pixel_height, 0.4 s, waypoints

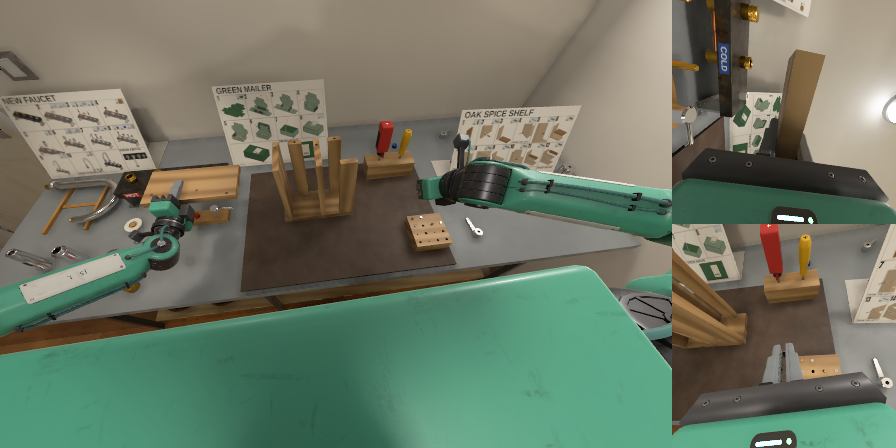R 238 470 413, -16 75 64, 97 0 23, 6. L -447 496 431, -14 1 99, 1 -100 1, 18. Base. Head -9 58. Camera 707, 0 85 53, 100 0 0

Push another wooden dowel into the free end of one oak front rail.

R367163285501489500494 L180186211500500500482
